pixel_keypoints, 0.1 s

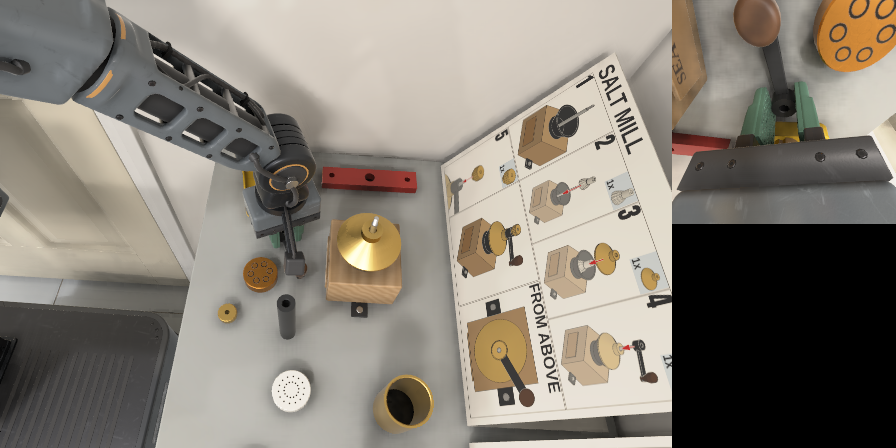R -81 11 681, -8 49 87, -92 30 -25, 23. Camera 1380, 8 -49 -87

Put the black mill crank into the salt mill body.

R445439491453504488441509497
